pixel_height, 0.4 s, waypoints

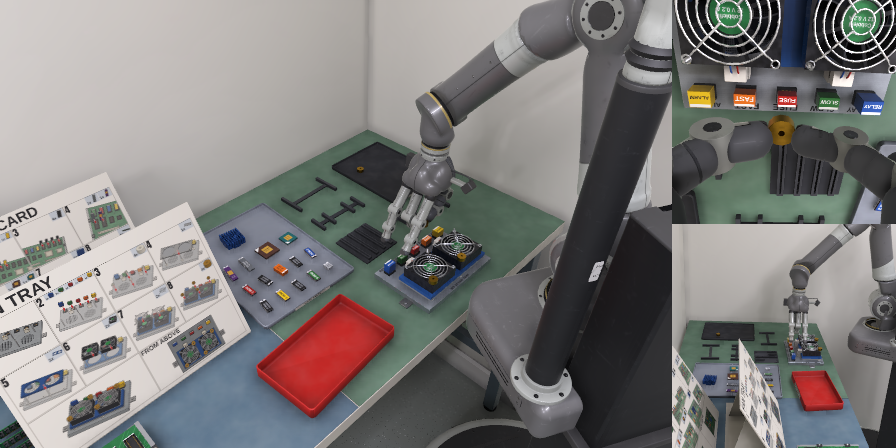R 178 771 955, -5 100 -2, -71 -5 -70, 12, tips 0 -20 158, 30 101 174, 0 15 160, -30 94 177. Base. Camera 885, -2 63 78, 100 3 0

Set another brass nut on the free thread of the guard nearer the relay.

R427237102499488500488t500506497i500506496m500492496r500500500 B500500500
